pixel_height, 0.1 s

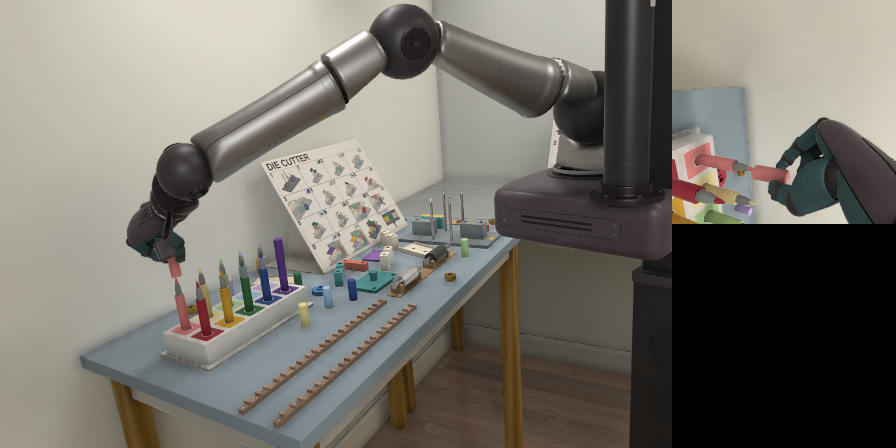R -315 238 841, 7 73 68, -99 -1 12, 5, tips 16 32 124, 16 59 126, 7 45 67, -10 42 59, -21 41 54. Base. Camera 420, -3 25 97, 99 11 0

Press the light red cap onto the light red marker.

R170265165499500502495t501513496i502487495m500500497r500501498l500500498
